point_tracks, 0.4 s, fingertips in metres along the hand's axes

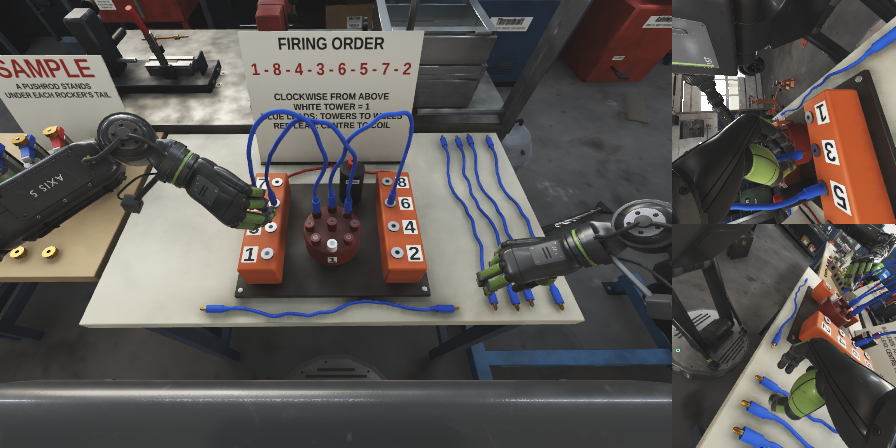R 320 121 537, 1 54 84, -100 0 1, 40, tips 15 19 124, 24 74 125, 6 74 125, -10 40 66, -21 39 59. L -133 -24 522, 55 6 83, -58 -69 43, 5, tips 18 -35 124, 25 -57 125, 6 -52 126, -10 -44 56, -22 -42 50. Base. Head 0 57. Camera 1428, 0 -54 -84
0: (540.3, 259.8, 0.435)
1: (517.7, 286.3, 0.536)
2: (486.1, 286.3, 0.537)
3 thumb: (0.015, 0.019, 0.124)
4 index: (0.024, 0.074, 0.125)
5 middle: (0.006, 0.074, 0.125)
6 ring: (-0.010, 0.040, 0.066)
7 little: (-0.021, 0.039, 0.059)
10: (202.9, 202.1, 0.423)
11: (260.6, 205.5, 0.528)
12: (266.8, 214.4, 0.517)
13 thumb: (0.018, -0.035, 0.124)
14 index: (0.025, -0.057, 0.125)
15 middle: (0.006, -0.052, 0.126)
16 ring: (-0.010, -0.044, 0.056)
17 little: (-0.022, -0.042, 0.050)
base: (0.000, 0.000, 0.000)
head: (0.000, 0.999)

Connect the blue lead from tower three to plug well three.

0: (540.4, 259.9, 0.435)
1: (517.9, 286.4, 0.536)
2: (486.3, 286.4, 0.537)
4 index: (0.024, 0.075, 0.125)
10: (207.2, 209.1, 0.438)
11: (263.0, 211.9, 0.542)
12: (267.9, 218.9, 0.533)
13 thumb: (0.023, -0.083, 0.095)
14 index: (0.019, -0.033, 0.113)
15 middle: (0.003, -0.026, 0.109)
16 ring: (-0.010, -0.043, 0.056)
17 little: (-0.022, -0.043, 0.050)
